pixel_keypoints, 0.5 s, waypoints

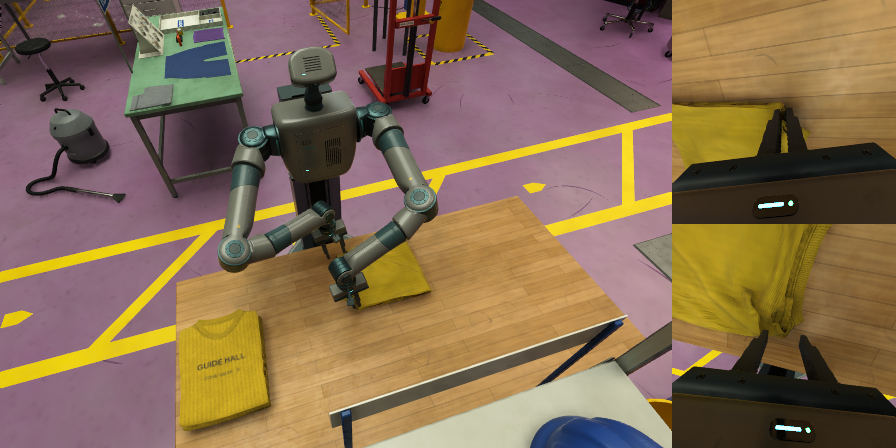R -1 118 1487, 18 61 77, -93 36 -7, 58. L 76 302 1363, 22 59 78, -92 39 -3, 10. Base. Camera 1248, -4 -66 -75

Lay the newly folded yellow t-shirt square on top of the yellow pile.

R497519512510539512493549511 L513596501516620501521616501 B500500500
